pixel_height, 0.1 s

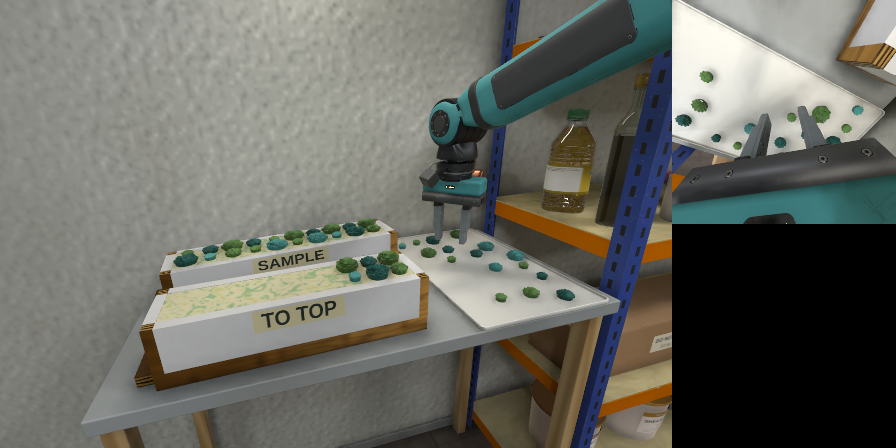R 223 255 628, 0 100 -1, -80 0 60, 39. Camera 334, -2 33 94, 100 5 0

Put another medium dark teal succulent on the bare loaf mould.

R466238057501500500500
